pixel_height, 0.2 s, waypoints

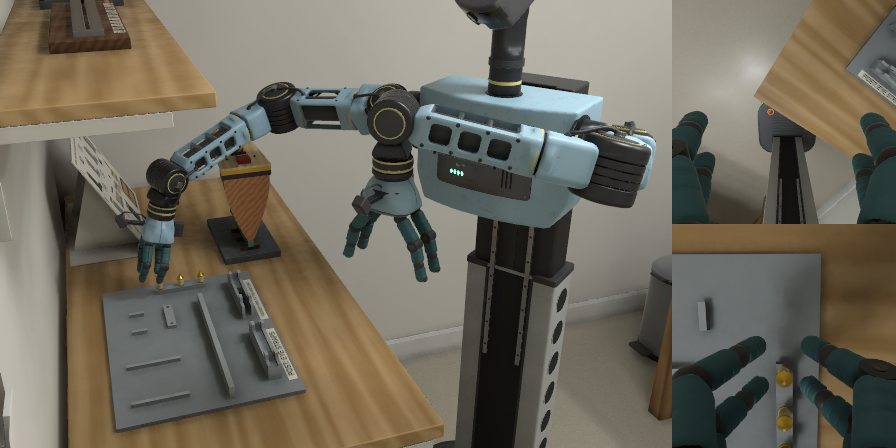R -411 757 1425, -25 97 -8, -33 0 95, 25, tips 19 -21 131, 19 21 131, -19 21 131, -19 -21 131. L 80 512 1007, 0 100 0, -79 0 61, 112, tips 19 66 131, 19 -66 131, -19 -66 131, -19 66 131. Base. Camera 822, 0 41 91, 100 1 0

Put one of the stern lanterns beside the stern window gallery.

R150279045500501499501t500500500i500500500m500500500r500500500 L390256310500500500500 B501500500
